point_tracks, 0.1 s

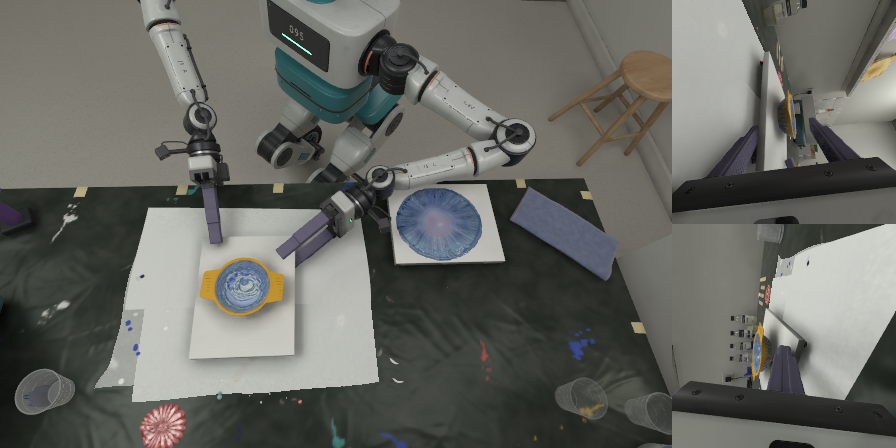R -259 30 810, 15 99 -3, -14 5 99, 0. L -99 70 784, -76 62 -18, -5 -33 -94, 92. Camera 809, 7 -42 -90
0: (207.5, 182.3, 0.813)
1: (214.1, 237.1, 0.800)
2: (215.8, 237.2, 0.819)
10: (331.3, 220.8, 0.805)
11: (282.6, 249.6, 0.731)
12: (291.7, 262.8, 0.837)

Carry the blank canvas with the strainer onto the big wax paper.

0: (207.7, 182.3, 0.814)
1: (214.2, 237.0, 0.801)
2: (215.9, 237.1, 0.821)
10: (333.4, 220.7, 0.806)
11: (285.1, 249.4, 0.732)
12: (293.7, 262.6, 0.838)
